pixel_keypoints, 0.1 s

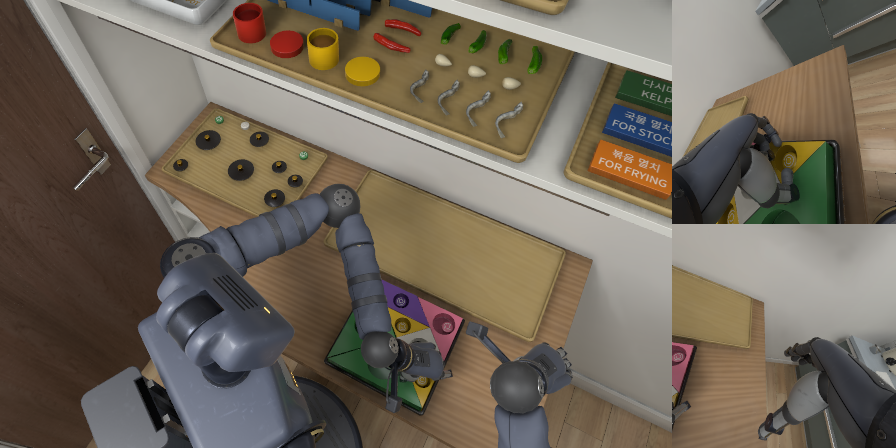R 349 275 948, 3 51 86, 84 -49 26, 96, tips 15 -12 123, 21 106 124, 4 106 125, -13 107 122, -28 104 102. L 198 352 1168, 4 51 86, -100 6 0, 20, tips 17 -23 106, 17 -72 107, 7 -44 71, -10 -40 62, -22 -39 57. Base. Camera 2043, -3 -51 -86

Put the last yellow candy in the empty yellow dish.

R707692500t500500500 L592701484578723485594722485t500496499i500504499m500500502r500500502l501500501
